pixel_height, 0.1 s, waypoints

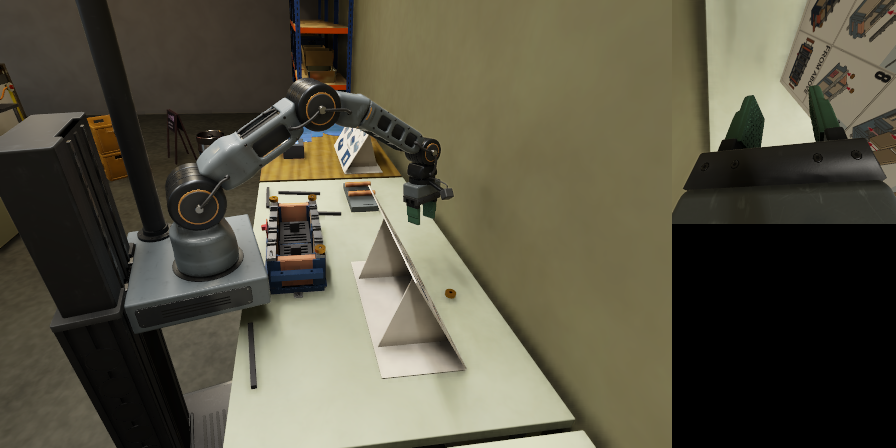R 252 499 892, 10 99 -12, -80 0 -60, 52. Base. Camera 682, 1 51 86, 100 -2 0

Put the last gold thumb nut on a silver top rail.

R434229165506502504500 B500500500
